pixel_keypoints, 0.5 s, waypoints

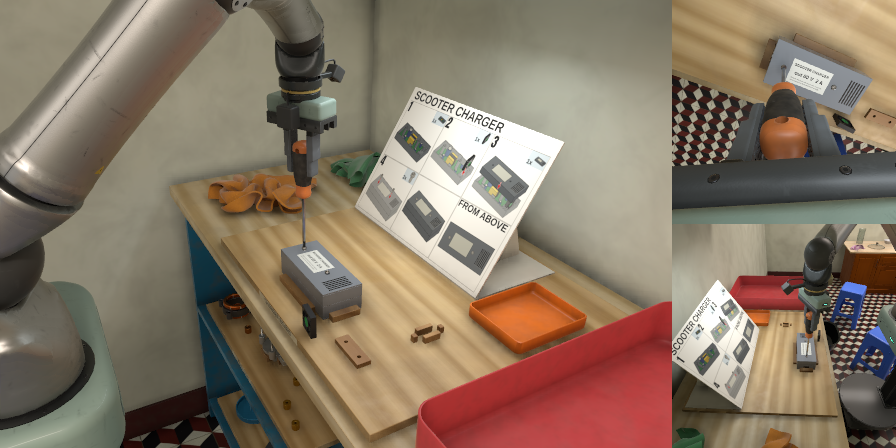R -57 -98 993, 0 89 45, 82 26 -51, 32. Camera 1391, 1 -89 -45

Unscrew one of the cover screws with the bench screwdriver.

R464303497459402499473412496
